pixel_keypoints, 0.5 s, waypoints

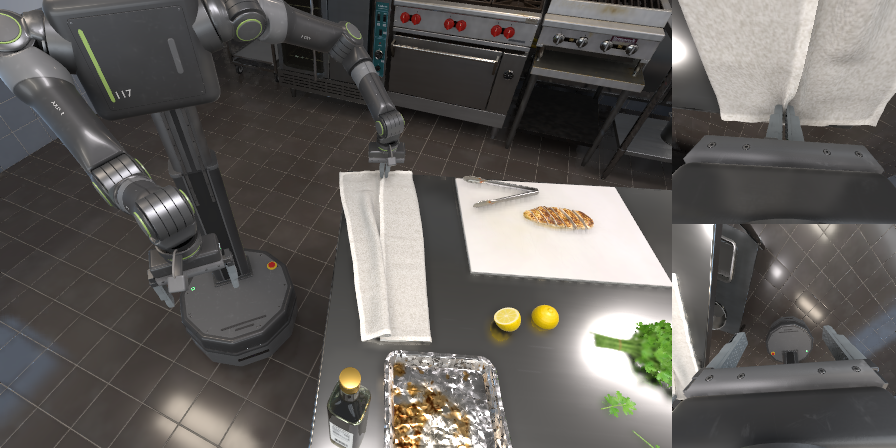R -252 125 715, 1 68 73, -94 26 -23, 110. L 161 -169 1261, 2 57 82, -100 -3 5, 4. Camera 834, -1 -68 -73

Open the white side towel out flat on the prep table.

R348537500 L557373479551413482555413482
